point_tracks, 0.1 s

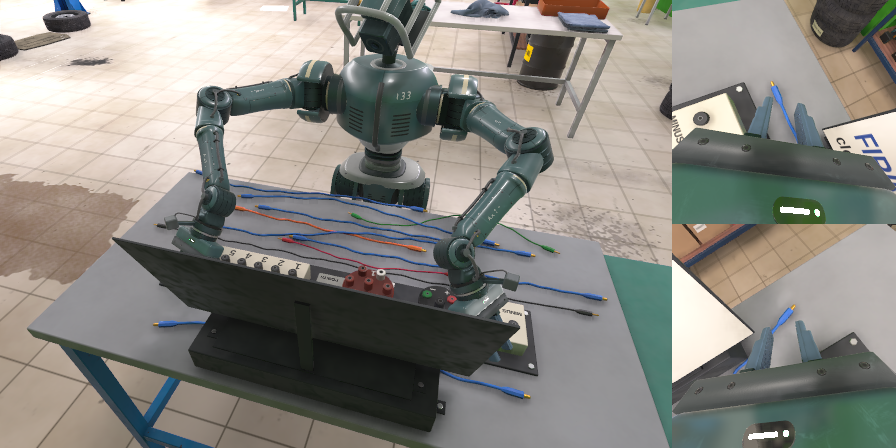R -356 136 891, -44 90 4, -80 -41 44, 32. L 318 244 759, 44 90 4, -78 40 -48, 32. Base. Camera 779, 1 -76 -65
0: (201.5, 235.5, 0.887)
1: (186.5, 288.0, 0.880)
2: (172.3, 277.1, 0.903)
10: (472.2, 293.1, 0.755)
11: (490.4, 355.4, 0.747)
12: (505.7, 340.8, 0.772)
base: (0.000, 0.000, 0.000)

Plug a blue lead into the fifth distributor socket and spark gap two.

0: (200.3, 237.4, 0.886)
1: (186.8, 291.3, 0.877)
2: (169.3, 277.5, 0.906)
10: (473.3, 294.8, 0.756)
11: (491.1, 357.6, 0.747)
12: (507.2, 342.0, 0.773)
